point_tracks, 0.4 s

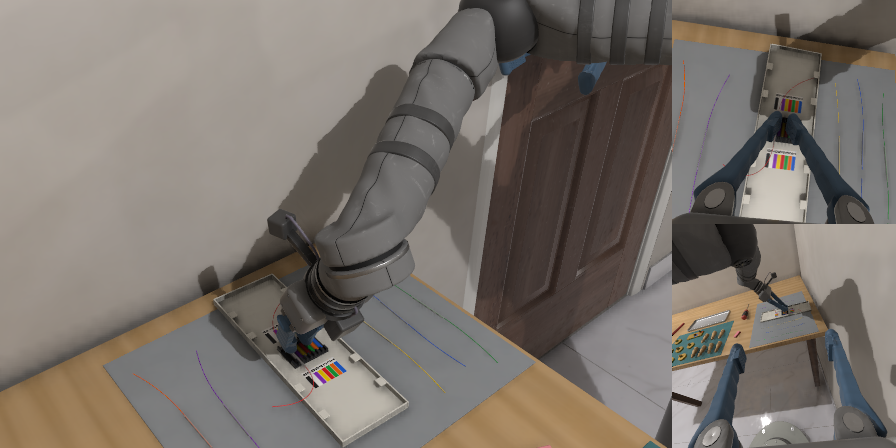R 301 -220 1010, -70 66 -29, -62 -34 70, 124. L -50 139 877, -31 45 83, 81 -34 49, 8. Camera 636, 0 -83 -56
0: (592.1, 23.6, 1.045)
1: (586.9, 81.1, 0.959)
2: (503.9, 62.1, 1.061)
10: (323.6, 299.3, 0.777)
11: (304.2, 329.3, 0.884)
12: (285.6, 338.5, 0.870)

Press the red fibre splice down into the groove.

0: (592.1, 23.6, 1.045)
1: (586.8, 81.2, 0.959)
2: (503.9, 62.1, 1.061)
10: (324.1, 304.0, 0.780)
11: (305.2, 333.2, 0.887)
12: (286.1, 342.8, 0.873)
